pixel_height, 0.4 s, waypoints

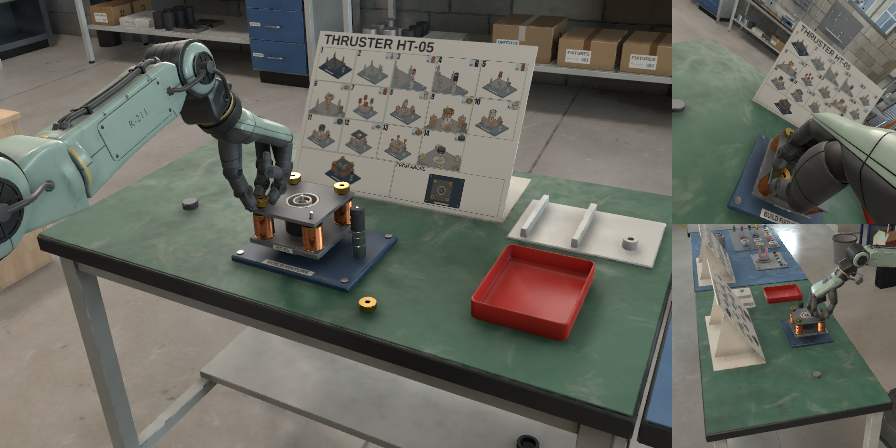R -144 455 951, 0 100 0, 63 0 78, 13, tips 21 41 147, 31 71 149, 8 76 150, -14 51 68. Base. Camera 565, -2 47 88, 100 5 0

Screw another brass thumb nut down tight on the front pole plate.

R256195110499551499488t502528488i497486495m499482492r500501500 B500500500
